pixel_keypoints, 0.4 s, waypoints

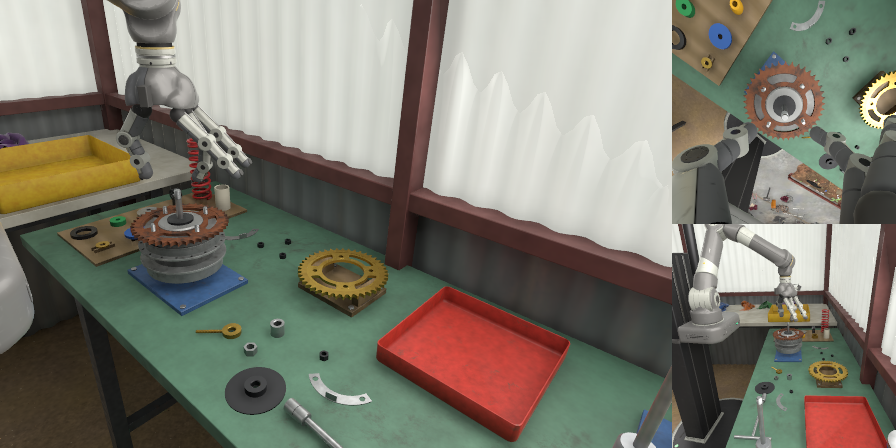R -293 -98 783, -3 90 43, 100 6 -5, 72, tips 0 -49 176, 30 125 157, 0 46 178, -30 124 157. Base. Camera 1243, 5 -90 -44

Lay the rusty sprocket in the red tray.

R325327519310425517357429520t500500500i500500500m500500500r500500500 B500500500
